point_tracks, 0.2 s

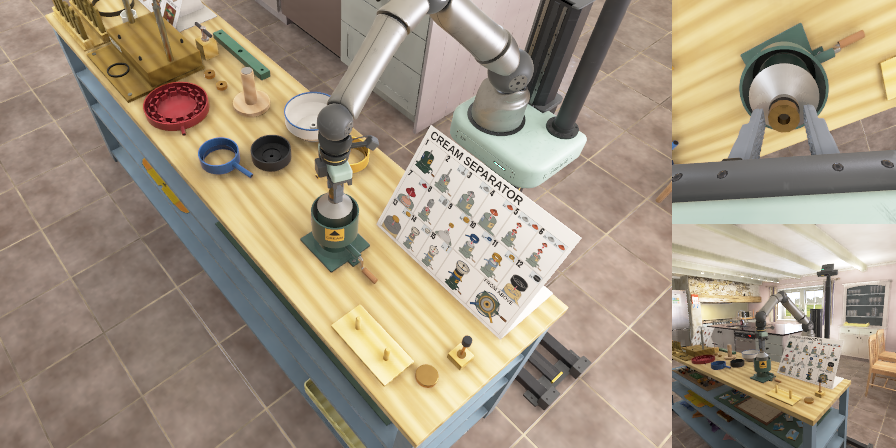R -2 -81 1349, 0 60 80, 32 76 -57, 39. Base. Camera 2049, 0 -60 -80
0: (334.0, 155.4, 1.254)
1: (330.2, 181.2, 1.366)
2: (337.9, 198.6, 1.332)
base: (0.000, 0.000, 0.000)

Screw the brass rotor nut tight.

0: (334.1, 155.4, 1.254)
1: (332.7, 186.9, 1.355)
2: (335.4, 192.8, 1.344)
